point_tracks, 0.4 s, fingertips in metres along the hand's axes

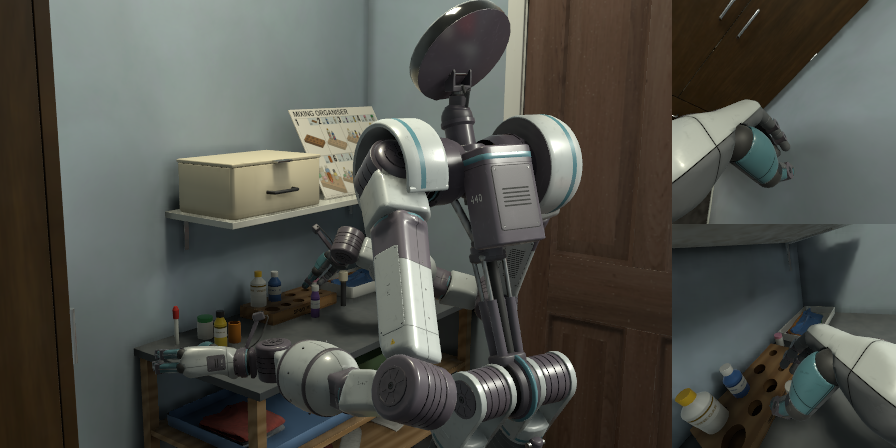R -70 172 2315, -61 67 42, 41 -18 89, 53, tips 22 21 153, 30 95 154, 6 95 155. L -381 300 1734, -77 6 64, 64 -6 77, 22, tips 21 -37 154, 30 -80 155, 6 -79 155. Base. Camera 718, 0 -98 -19
0: (336.0, 253.6, 2.266)
1: (306.6, 282.4, 2.283)
2: (317.1, 276.4, 2.348)
3 thumb: (0.022, 0.021, 0.153)
4 index: (0.030, 0.095, 0.154)
5 middle: (0.006, 0.095, 0.155)
10: (202.7, 357.4, 1.657)
11: (175.7, 352.7, 1.750)
12: (160.8, 356.2, 1.718)
13 thumb: (0.021, -0.037, 0.154)
14 index: (0.030, -0.080, 0.155)
15 middle: (0.006, -0.079, 0.155)
base: (0.000, 0.000, 0.000)

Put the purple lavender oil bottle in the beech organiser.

0: (340.6, 257.9, 2.252)
1: (311.1, 286.6, 2.273)
2: (322.6, 280.6, 2.338)
10: (202.7, 357.4, 1.657)
11: (175.6, 352.7, 1.750)
12: (160.7, 356.3, 1.718)
13 thumb: (0.022, -0.037, 0.154)
14 index: (0.030, -0.079, 0.155)
15 middle: (0.006, -0.078, 0.155)
